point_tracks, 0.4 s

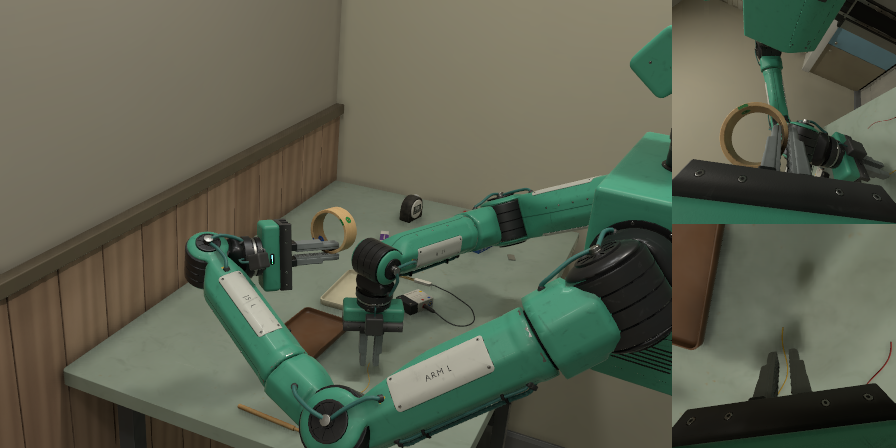R 64 257 1561, -5 91 41, 100 3 5, 14. L -9 44 1370, 95 -7 29, 0 98 22, 8. Camera 891, 5 -91 -40
0: (372.6, 302.7, 1.512)
1: (359.5, 357.1, 1.561)
2: (377.0, 357.5, 1.562)
10: (259.8, 255.2, 1.335)
11: (329.8, 257.4, 1.373)
12: (329.8, 241.4, 1.367)

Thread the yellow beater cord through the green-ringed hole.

0: (371.1, 310.0, 1.518)
1: (358.2, 364.0, 1.566)
2: (375.6, 364.4, 1.567)
10: (259.8, 255.2, 1.335)
11: (329.9, 255.2, 1.372)
12: (329.8, 243.5, 1.368)
